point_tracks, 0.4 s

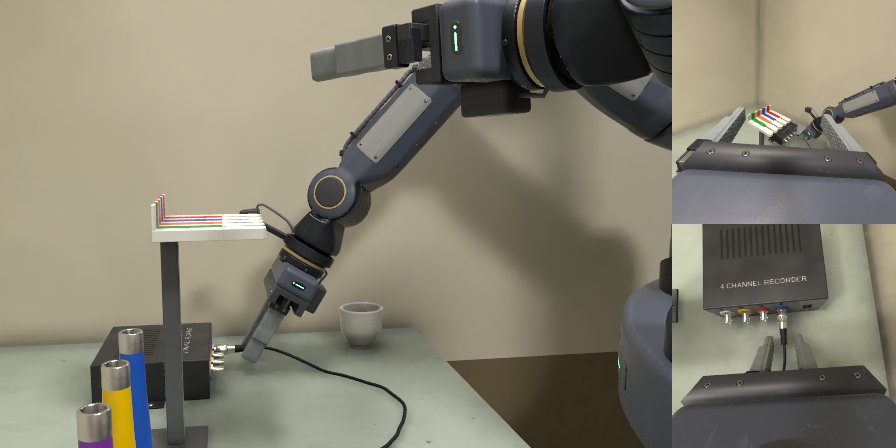R -108 159 896, -51 86 3, -16 -13 98, 30. L 37 -119 524, -70 -2 72, 71 -13 69, 110. Camera 302, 0 -99 -13
0: (298.2, 266.1, 0.892)
1: (252.0, 351.7, 0.872)
2: (250.5, 340.1, 0.920)
10: (525.5, 39.0, 0.438)
11: (436.4, 68.4, 0.569)
12: (321.2, 63.3, 0.479)

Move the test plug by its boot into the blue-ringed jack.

0: (304.5, 252.2, 0.891)
1: (258.5, 337.7, 0.871)
2: (256.7, 326.8, 0.920)
10: (524.4, 39.4, 0.438)
11: (435.5, 68.7, 0.569)
12: (320.1, 63.5, 0.479)
